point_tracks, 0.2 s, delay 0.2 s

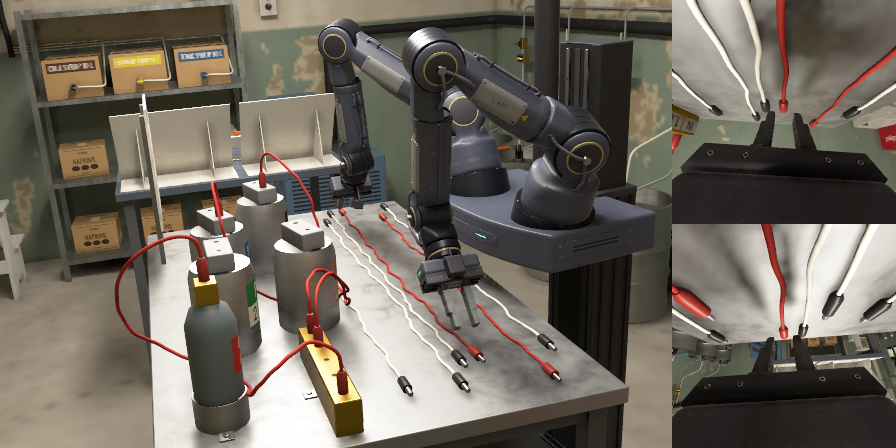R 28 -59 2108, -13 47 87, -96 14 -22, 25. L 234 176 1336, 22 87 -44, 97 -14 21, 25. Base. Camera 1447, -7 -95 -31
0: (351.0, 180.5, 2.004)
1: (352.4, 201.4, 2.113)
2: (337.2, 203.5, 2.103)
10: (445.0, 261.0, 1.388)
11: (475.7, 318.0, 1.341)
12: (452.5, 322.2, 1.331)
base: (0.000, 0.000, 0.000)

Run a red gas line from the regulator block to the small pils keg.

0: (350.6, 180.5, 2.010)
1: (352.1, 201.3, 2.119)
2: (336.8, 203.5, 2.109)
10: (444.8, 263.9, 1.385)
11: (476.3, 320.9, 1.338)
12: (453.2, 325.4, 1.328)
